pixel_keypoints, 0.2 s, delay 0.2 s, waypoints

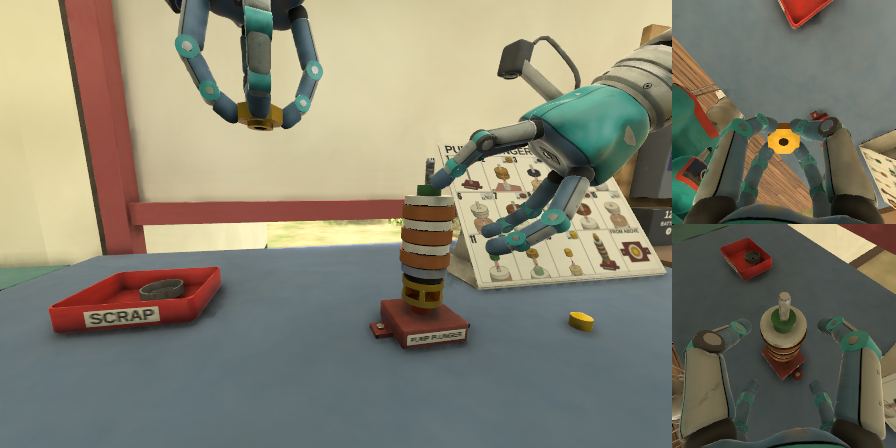R 143 -19 247, -66 58 48, 75 45 49, 94, tips 0 -53 123, 54 0 124, 0 54 123, -53 0 123. L -64 -92 188, -1 99 17, -37 -16 92, 27, tips 0 18 122, 18 0 122, 0 -23 122, -23 0 122. Base. Head 8 10. Camera 178, 0 -99 -17

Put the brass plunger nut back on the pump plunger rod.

R911294233743431308763503289t500512500i481500500m500480500r520500500 L518130657503348583530340721t500481489i473502483m502530482r530502482 B500500500 E499500
